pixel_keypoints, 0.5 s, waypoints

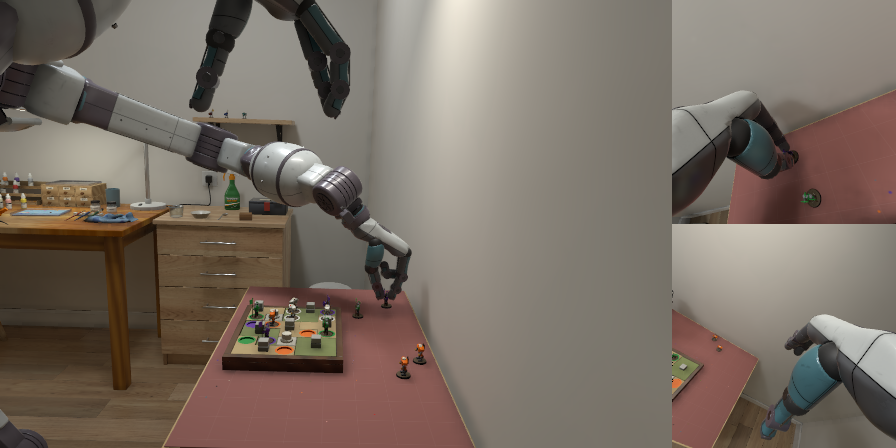R -76 -137 513, -3 98 19, 100 3 1, 119, tips 21 -14 152, 30 130 154, 6 130 155. L 113 150 1049, -4 98 20, -98 0 -19, 0, tips 21 -45 153, 24 -70 155, 9 -54 89. Base. Camera 1181, 3 -98 -19

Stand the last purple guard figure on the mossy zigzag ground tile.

R431140500 L553492492545572491555571492t501497499i501503499m500500499 B500500500
